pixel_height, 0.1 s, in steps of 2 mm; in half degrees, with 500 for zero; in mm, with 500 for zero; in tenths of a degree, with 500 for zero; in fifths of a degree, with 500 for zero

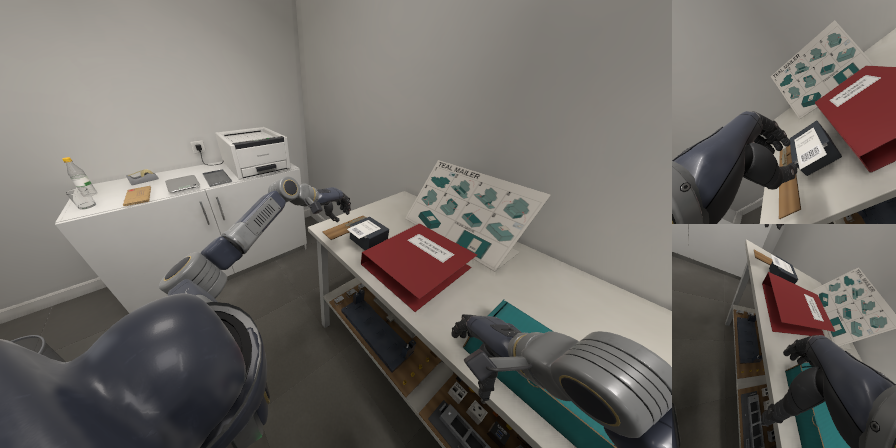R 258 457 214, 0 100 0, 2 0 100, 92, tips 15 -7 125, 21 100 125, 4 100 125, -12 100 122, -28 101 104. L 19 407 667, 34 91 25, -73 42 -53, 28, tips 15 -25 124, 21 -68 125, 4 -69 125, -12 -69 122, -27 -71 109. Base. Head 41 34. Camera 1388, 0 56 83, 100 0 0

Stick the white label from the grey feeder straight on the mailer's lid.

R469359465500500500499t500500500i500500500m500500500r500500500l500500500 L341214490500500500501t499501500i500500500m500500500r500500500l500500500 B500500500
